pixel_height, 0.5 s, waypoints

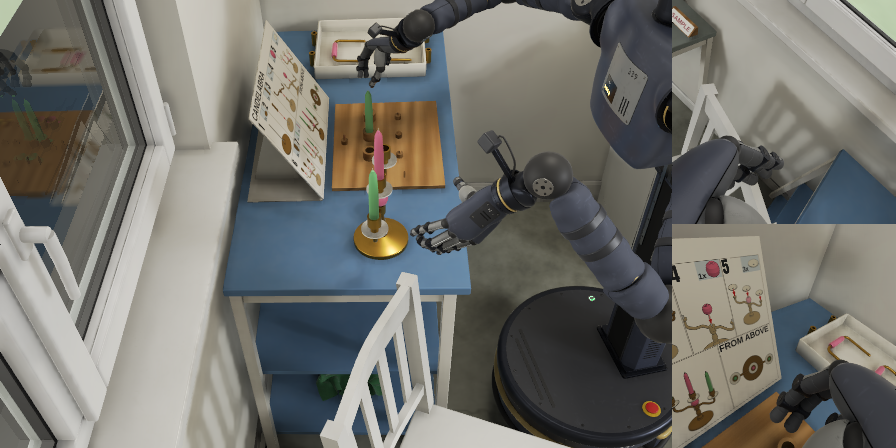R 15 1127 1607, -32 94 -15, -42 0 91, 31, tips 15 24 124, 24 70 125, 7 70 125, -10 40 66, -21 39 60. L 122 938 942, -39 55 74, 64 -42 65, 96, tips 15 12 123, 21 -106 124, 4 -106 125, -13 -107 122, -28 -104 102. Base. Camera 1332, -4 72 70, 100 6 0

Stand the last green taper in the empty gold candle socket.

R368098140499500501501t500500500i500500500m500500500r500500500l500500500 L438207394
